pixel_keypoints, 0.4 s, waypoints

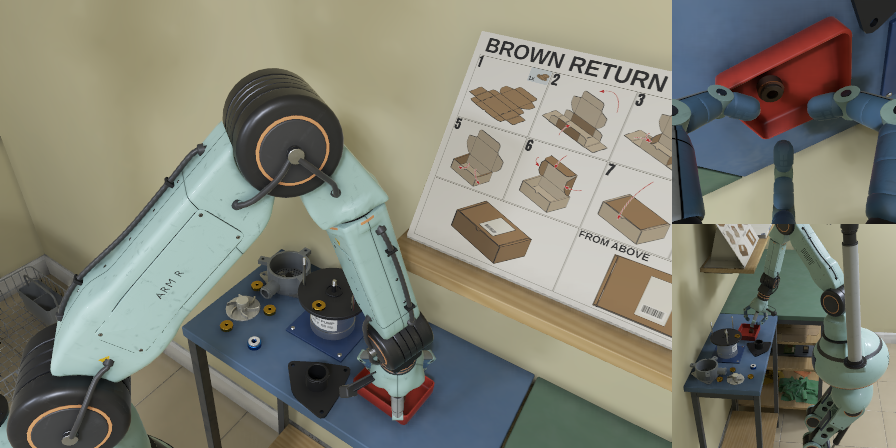R 107 281 939, 9 52 85, 4 -85 52, 42, tips 0 -29 133, 25 14 133, -25 14 132. Base. Camera 834, 4 -80 -59

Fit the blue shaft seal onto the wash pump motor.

R504657486508723484497670488t500499500i500500500m500500500 B500500500
